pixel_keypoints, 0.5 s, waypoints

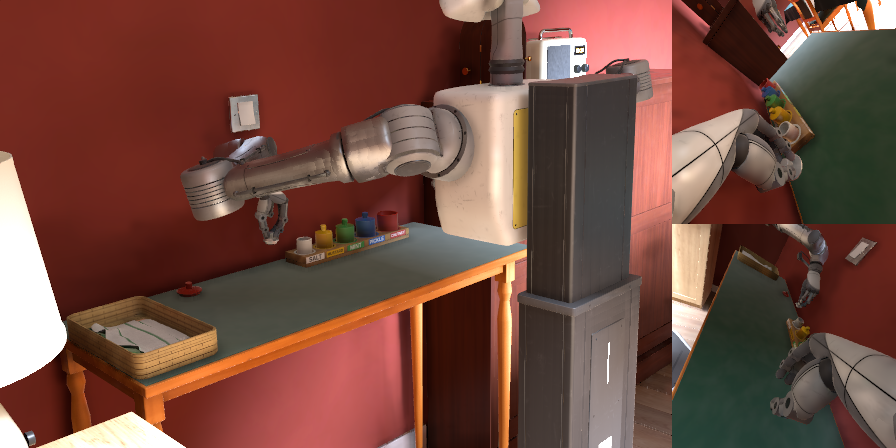R 312 -77 2102, 5 97 24, -98 9 -19, 28, tips 15 28 134, 25 73 135, 7 73 135, -11 43 71. L -163 21 1988, -7 93 36, -74 19 -64, 7, tips 17 -39 134, 26 -61 135, 6 -64 135, -11 -46 60. Base. Camera 596, -4 -97 -24

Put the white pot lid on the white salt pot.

R617388500t500500500i501501500m500500500r500500500 L462433523456501524462499521t499488496i498506498m500507497r500500500 B500500500
